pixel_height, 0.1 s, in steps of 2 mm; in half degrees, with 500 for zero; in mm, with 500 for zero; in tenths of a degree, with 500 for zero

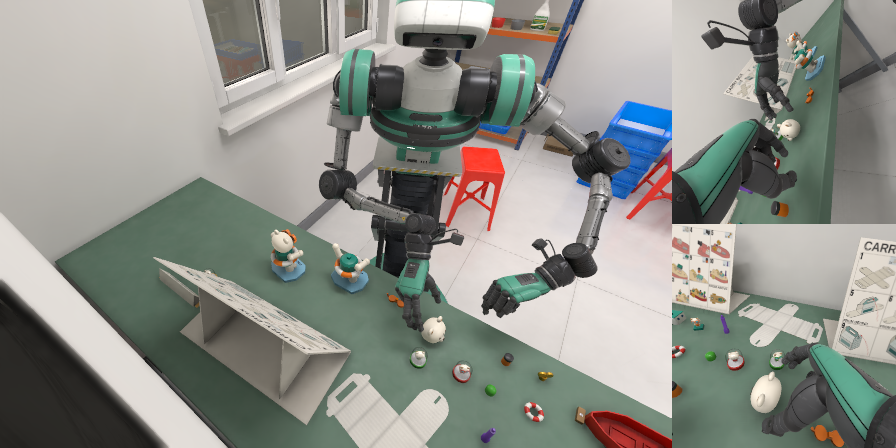R 212 723 444, 37 87 -32, -66 0 -75, 85, tips 15 -3 124, 23 97 125, 6 97 125, -10 40 66, -22 39 59. L 378 726 446, -28 93 -25, 96 29 -2, 12, tips 15 -28 125, 15 -66 125, 6 -43 74, -10 -40 66, -22 -39 59. Base. Camera 1619, -2 68 73, 100 2 0

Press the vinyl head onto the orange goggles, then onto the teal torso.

R428318438500501500499t500500500i500500500m500500500r500500500l500500500 L493310447500500500501t500500500i500501500m500500500r500500499l500500500 B500500500
